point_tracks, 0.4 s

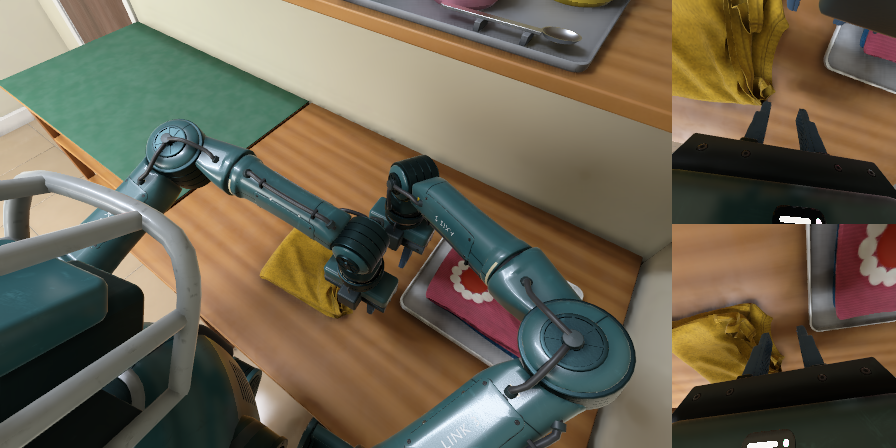R 113 63 697, -3 64 77, 84 43 -33, 36. L 45 140 641, 6 54 84, 84 43 -33, 36. Base. Camera 1492, -1 -59 -81
0: (402.4, 215.0, 0.605)
1: (379.6, 248.3, 0.706)
2: (404.5, 261.3, 0.688)
10: (359.5, 272.0, 0.540)
11: (372.8, 307.3, 0.632)
12: (346.2, 291.9, 0.651)
base: (0.000, 0.000, 0.000)

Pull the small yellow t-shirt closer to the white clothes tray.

0: (399.7, 213.8, 0.605)
1: (377.0, 246.8, 0.708)
2: (403.2, 260.3, 0.688)
